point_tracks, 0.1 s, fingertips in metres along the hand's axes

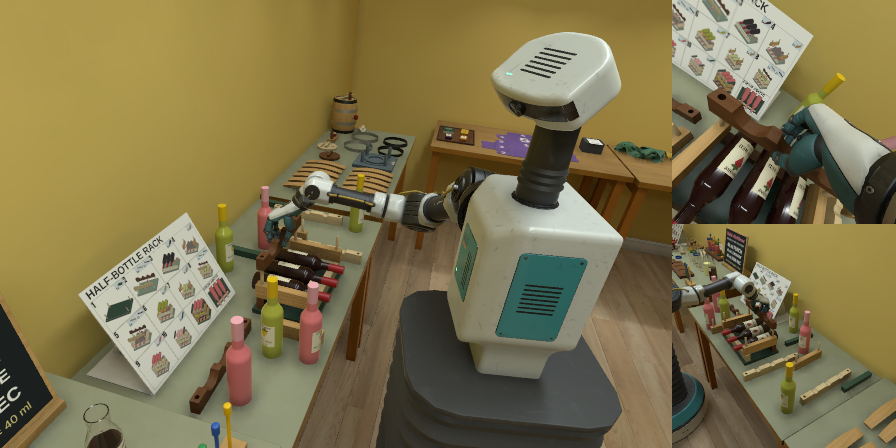R -179 56 1359, -11 94 33, -99 -14 10, 18, tips 15 30 124, 21 64 126, 4 62 125, -13 60 122, -28 59 109. Base. Camera 902, 7 -87 -48
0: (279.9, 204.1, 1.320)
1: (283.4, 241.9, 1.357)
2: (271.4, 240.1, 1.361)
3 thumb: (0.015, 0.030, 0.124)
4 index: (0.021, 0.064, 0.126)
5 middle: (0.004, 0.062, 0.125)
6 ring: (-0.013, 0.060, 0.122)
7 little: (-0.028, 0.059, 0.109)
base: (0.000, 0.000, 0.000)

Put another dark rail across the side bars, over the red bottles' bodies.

0: (279.7, 205.3, 1.321)
1: (280.9, 242.8, 1.359)
2: (273.4, 241.6, 1.361)
3 thumb: (0.015, 0.056, 0.114)
4 index: (0.020, 0.048, 0.120)
5 middle: (0.004, 0.056, 0.122)
6 ring: (-0.012, 0.055, 0.120)
